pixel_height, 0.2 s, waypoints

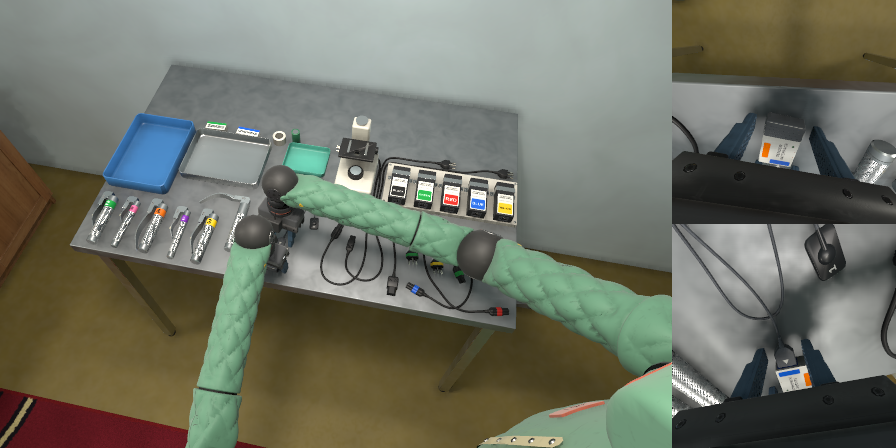R -146 1155 681, -6 99 -16, 92 0 -38, 44. L -170 1158 607, 6 99 16, -92 0 38, 68. Camera 1174, 0 85 53, 100 0 0

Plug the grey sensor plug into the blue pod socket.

R281238020 L270262017500500500500
